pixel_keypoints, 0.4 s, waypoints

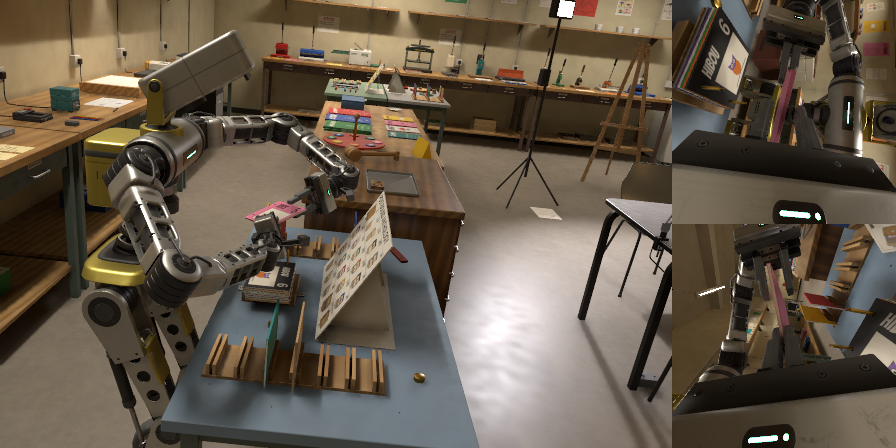R -158 -3 1505, 2 -36 93, 29 90 34, 4. L -112 -44 1572, -71 44 -55, -29 -89 -34, 30. Base. Camera 742, 10 -93 -35

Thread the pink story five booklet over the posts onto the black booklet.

R422534490434502491435511489 L500440513466453513471478513 B500500500
